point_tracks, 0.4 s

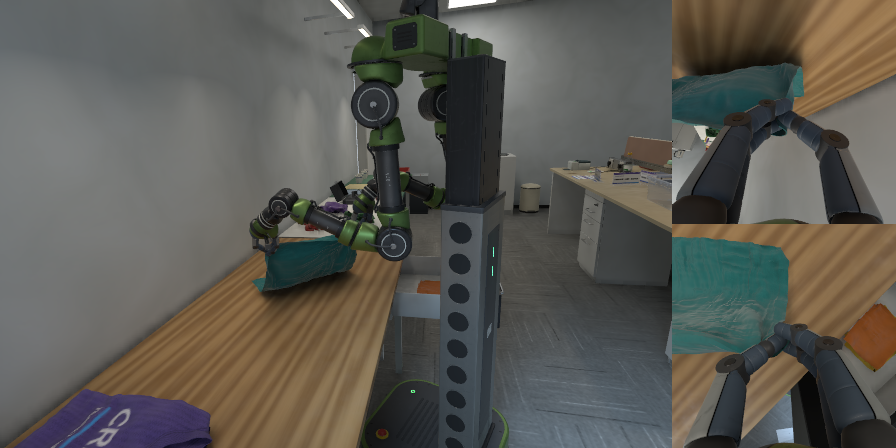R 88 18 1442, -13 81 58, 84 -21 49, 0, tips 0 -5 145, 12 -2 146, -12 4 147. L -234 90 1274, -4 64 77, -98 13 -16, 0, tips 0 2 144, 12 0 146, -12 -4 147. Base. Camera 1411, -6 -96 -27
0: (363.3, 201.7, 1.373)
1: (355.7, 228.4, 1.437)
2: (359.9, 227.2, 1.447)
3: (0.000, -0.005, 0.145)
4: (0.012, -0.002, 0.146)
5: (-0.012, 0.004, 0.147)
10: (262.8, 227.0, 1.183)
11: (263.6, 249.7, 1.273)
12: (269.5, 248.8, 1.276)
13: (0.000, 0.002, 0.144)
14: (0.012, 0.000, 0.146)
15: (-0.012, -0.004, 0.147)
base: (0.000, 0.000, 0.000)

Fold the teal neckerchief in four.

0: (363.8, 200.1, 1.370)
1: (356.3, 227.1, 1.433)
2: (360.4, 226.0, 1.443)
3: (0.000, 0.018, 0.131)
4: (0.012, -0.017, 0.136)
5: (-0.012, -0.017, 0.136)
10: (263.5, 225.7, 1.179)
11: (263.8, 248.6, 1.269)
12: (269.7, 247.7, 1.272)
13: (0.000, -0.019, 0.131)
14: (0.012, 0.018, 0.136)
15: (-0.012, 0.015, 0.137)
